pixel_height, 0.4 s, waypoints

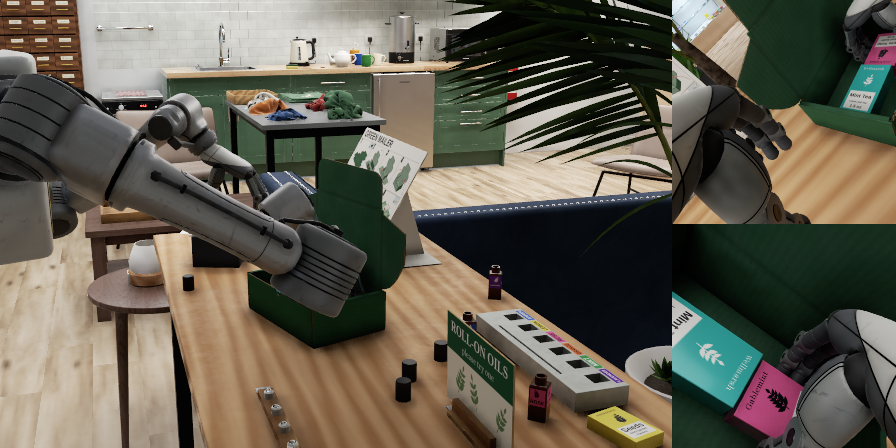R -20 544 1399, -8 100 -6, 83 10 55, 57, tips 12 10 134, 25 83 135, 7 83 135, -11 83 131. L -212 407 1618, 0 100 0, -100 0 3, 63, tips 12 -11 134, 25 -90 135, 7 -90 136, -11 -91 132. Base. Camera 571, 0 26 97, 100 1 0

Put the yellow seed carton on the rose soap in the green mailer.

R326312026500500500508t500500500i500508500m500508500r500509500 L235213164t500499500i500500500m500500500r500500500 B500500500
